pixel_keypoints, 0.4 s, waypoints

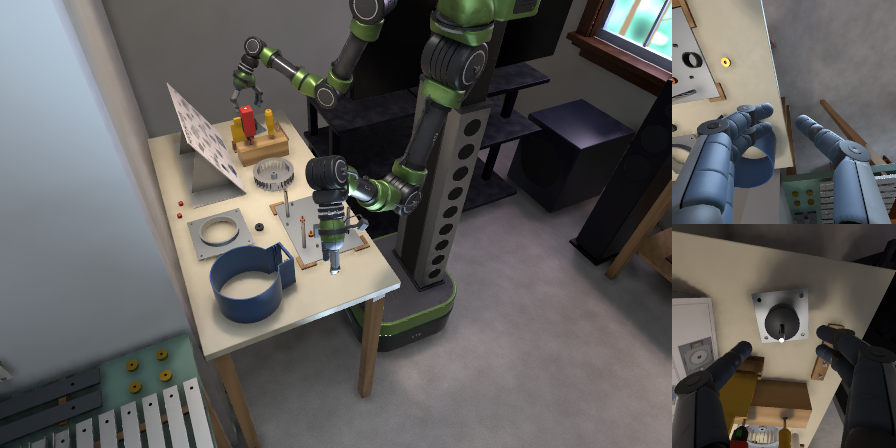R -363 -486 1822, 0 70 71, 79 -43 43, 71, tips 0 -45 146, 12 43 147, -12 43 147. L -10 94 1085, -1 70 71, 16 70 -69, 25, tips 0 22 146, 12 -20 147, -12 -20 147. Base. Camera 1867, 1 -70 -71

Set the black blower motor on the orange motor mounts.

R410309531403354528423342531t500500500i500500500m500500500 L495505500497568498494543502t500501500i500500500m500499500 B500500500
